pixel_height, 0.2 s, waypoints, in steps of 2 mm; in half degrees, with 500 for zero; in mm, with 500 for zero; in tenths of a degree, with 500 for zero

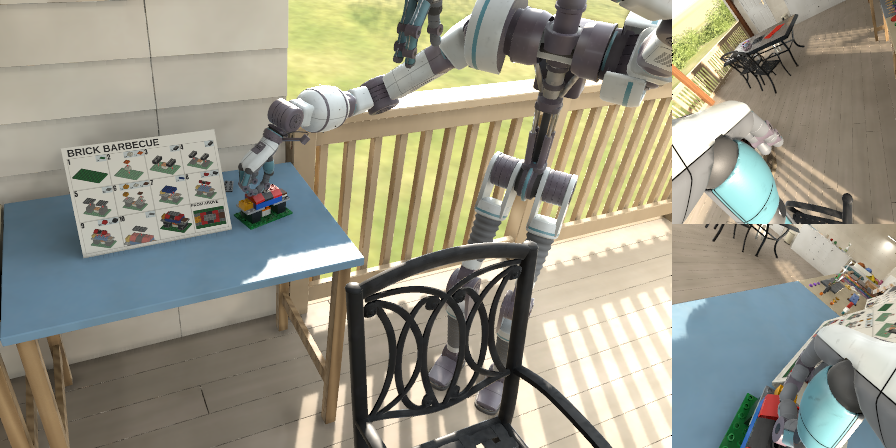R -184 929 1531, -3 100 -4, -75 -5 -65, 0, tips 24 49 132, 28 65 135, 9 54 86. L 180 324 1100, 0 100 0, 54 0 84, 119, tips 21 14 152, 30 -130 154, 6 -130 154. Base. Camera 1803, 4 56 83, 100 -7 0

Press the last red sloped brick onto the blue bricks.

R255196432500500500500t500502499i501498499m500500500 L419046739500500500500i500500500m500500500 B500500500
